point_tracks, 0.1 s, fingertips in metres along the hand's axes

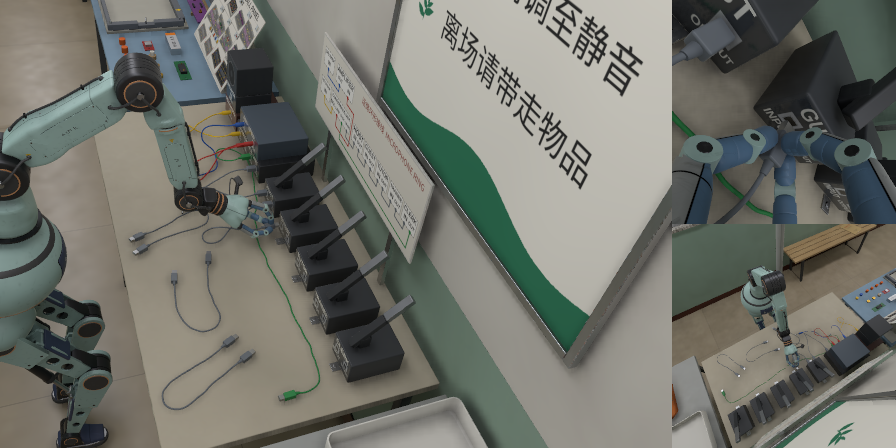R -188 -2 1878, 78 31 55, 50 24 -83, 9, tips 0 -14 146, 6 3 143, -14 9 146. Base. Camera 1358, 13 -72 -69
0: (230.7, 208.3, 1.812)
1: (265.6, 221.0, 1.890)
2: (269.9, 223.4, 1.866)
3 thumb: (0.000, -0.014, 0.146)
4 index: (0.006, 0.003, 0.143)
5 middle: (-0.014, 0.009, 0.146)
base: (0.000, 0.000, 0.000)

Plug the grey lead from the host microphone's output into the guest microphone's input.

0: (233.4, 209.4, 1.814)
1: (268.7, 222.4, 1.888)
2: (271.7, 224.1, 1.872)
3 thumb: (-0.001, -0.008, 0.143)
4 index: (0.005, 0.003, 0.142)
5 middle: (-0.007, 0.002, 0.142)
